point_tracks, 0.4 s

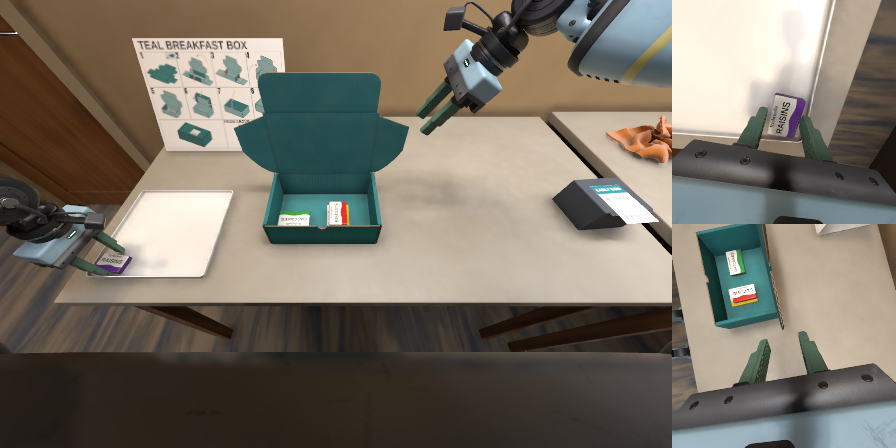R 184 -213 458, -47 40 79, 2 -88 47, 40. L -506 78 497, 0 58 81, -13 81 -58, 46. Base. Head 0 55. Camera 481, 0 -57 -82
0: (482.9, 61.9, 0.363)
1: (427.4, 129.0, 0.443)
2: (422.6, 109.3, 0.472)
10: (51.2, 227.9, 0.400)
11: (96.0, 272.2, 0.478)
12: (117.2, 245.4, 0.516)
base: (0.000, 0.000, 0.000)
head: (0.000, 0.961)

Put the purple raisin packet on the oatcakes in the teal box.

0: (483.0, 61.9, 0.363)
1: (427.5, 129.0, 0.443)
2: (422.6, 109.2, 0.472)
10: (58.0, 220.2, 0.409)
11: (102.0, 263.3, 0.491)
12: (120.6, 239.8, 0.525)
